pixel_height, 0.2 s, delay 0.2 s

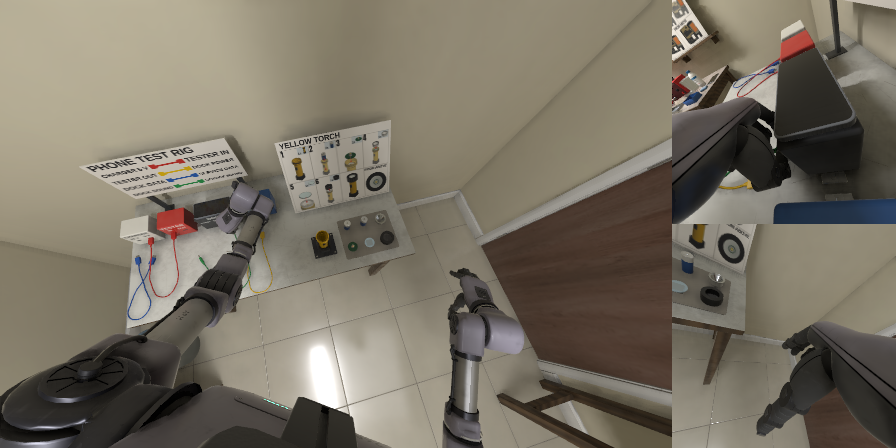R 377 744 60, 0 100 0, 30 0 96, 96, tips 15 -12 123, 26 105 124, 5 106 125, -16 106 122, -40 102 103. L -412 843 330, -8 99 12, 84 0 54, 0, tips 13 -39 107, 22 -55 109, 5 -45 62, -12 -43 55, -28 -40 50. Base. Head 17 69. Camera 876, 0 93 36, 100 0 0

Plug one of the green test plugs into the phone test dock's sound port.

R453290132500500500500t500500500 L233223033500503500501t508488494i499515490m500501500r500500500l500500500 B500500500
